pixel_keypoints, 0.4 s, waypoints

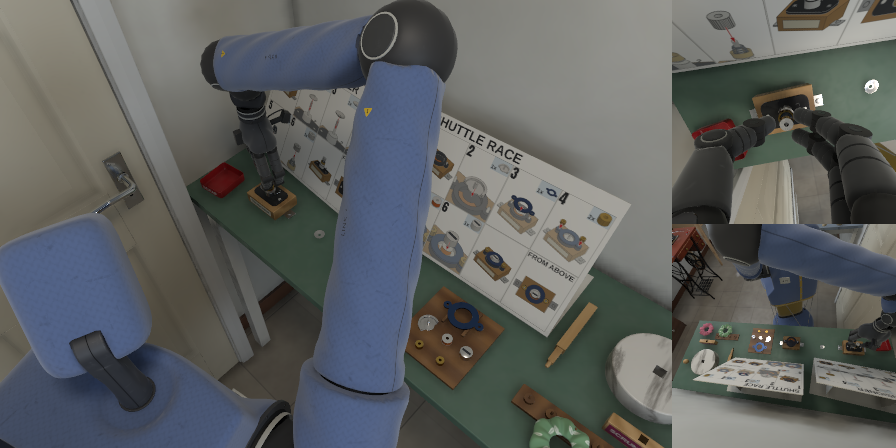R -167 -116 1221, 6 65 76, 48 65 -59, 22, tips 0 -23 177, 15 22 178, -15 22 178. Base. Camera 930, -6 -65 -76

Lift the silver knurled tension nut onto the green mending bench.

R422368500435416502427436498t500500500i500500500m500500500 B500500500
